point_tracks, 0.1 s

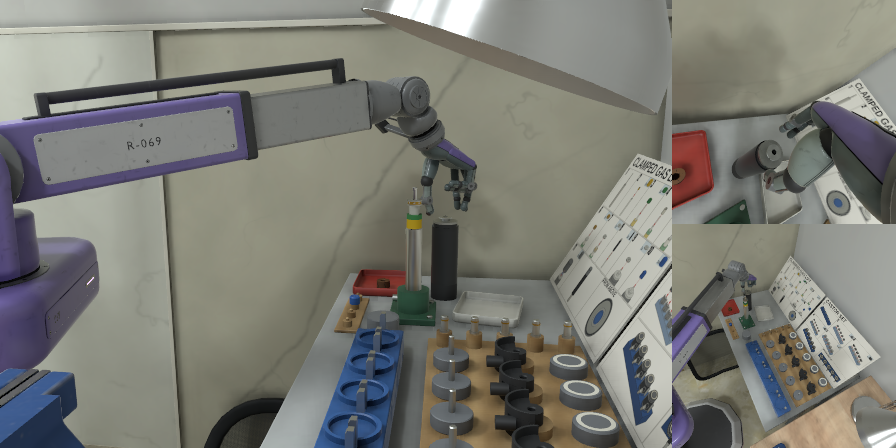R 205 -33 1215, 1 98 21, 85 -11 51, 60, tips 15 10 122, 24 86 123, 6 86 123, -8 31 78, -18 32 70. Camera 392, -1 -98 -21
0: (446.7, 140.6, 1.190)
1: (428.1, 207.3, 1.195)
2: (461.1, 203.0, 1.236)
3: (0.015, 0.010, 0.122)
4: (0.024, 0.086, 0.123)
5: (0.006, 0.086, 0.123)
6: (-0.008, 0.031, 0.078)
7: (-0.018, 0.032, 0.070)

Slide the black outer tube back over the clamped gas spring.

0: (446.5, 142.9, 1.192)
1: (428.0, 209.5, 1.196)
2: (460.8, 205.1, 1.237)
3: (0.015, 0.011, 0.122)
4: (0.024, 0.085, 0.123)
7: (-0.018, 0.032, 0.071)
